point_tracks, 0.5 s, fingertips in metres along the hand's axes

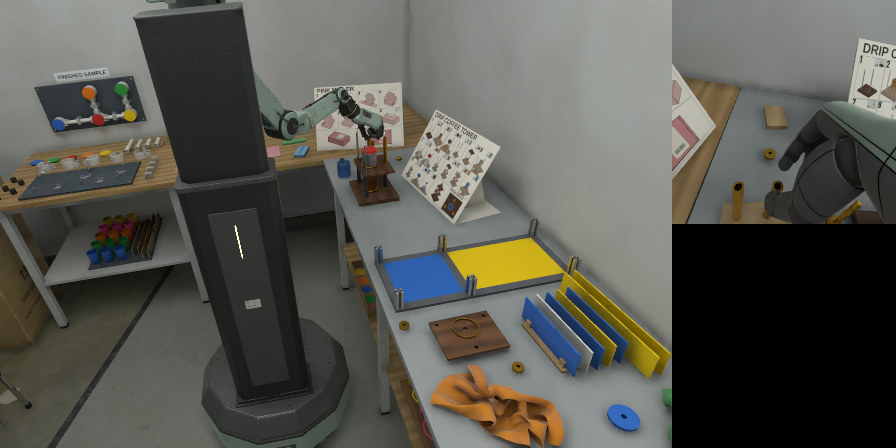R 158 -379 1948, 11 57 81, 99 1 -14, 16, tips 19 32 148, 20 81 150, 8 53 90, -13 48 80. Base. Camera 885, -7 -84 -54
0: (370.1, 114.3, 1.850)
1: (367.2, 135.6, 1.951)
2: (375.6, 135.4, 1.946)
3 thumb: (0.019, 0.032, 0.148)
4 index: (0.020, 0.081, 0.150)
5 middle: (0.008, 0.053, 0.090)
6 ring: (-0.013, 0.048, 0.080)
base: (0.000, 0.000, 0.000)

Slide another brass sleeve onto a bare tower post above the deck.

0: (370.3, 117.9, 1.858)
1: (367.4, 138.9, 1.958)
2: (375.8, 138.8, 1.953)
3 thumb: (0.020, 0.032, 0.148)
4 index: (0.020, 0.082, 0.150)
5 middle: (0.008, 0.053, 0.089)
